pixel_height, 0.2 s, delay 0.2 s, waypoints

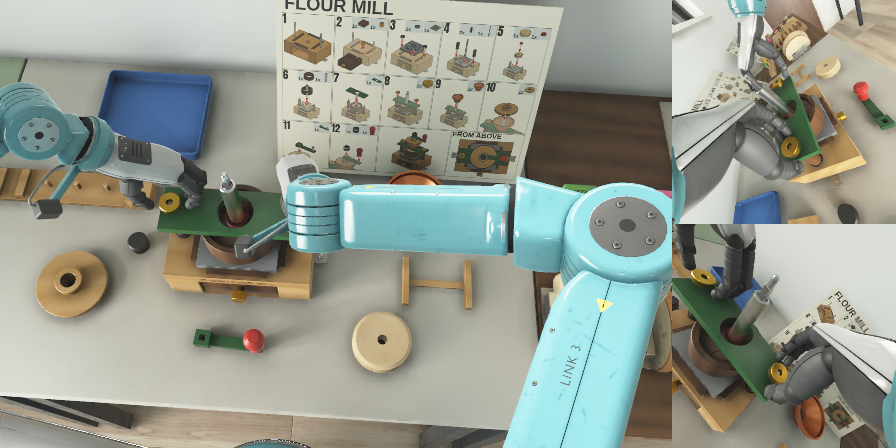R -41 747 365, 0 100 0, -18 0 98, 42, tips 15 18 125, 24 75 126, 7 76 126. L -222 747 378, -1 100 0, -98 -1 -18, 42, tips 15 -18 125, 24 -75 125, 6 -75 125. Base. Camera 918, 1 91 42, 100 -2 0

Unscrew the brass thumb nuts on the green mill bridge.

R297209169500593501494t500505500i500495500m500495500 L167200170499594500495t500495500i500503501m500504500 B500500500
